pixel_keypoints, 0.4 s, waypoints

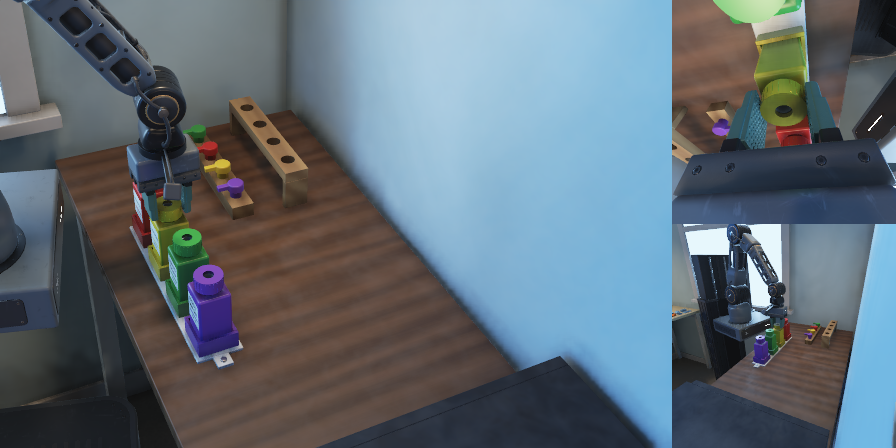R -260 -31 1376, -5 79 61, -89 24 -38, 41. Base. Camera 1728, 5 -79 -62

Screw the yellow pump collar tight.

R326372499349476486317463513 B500500500
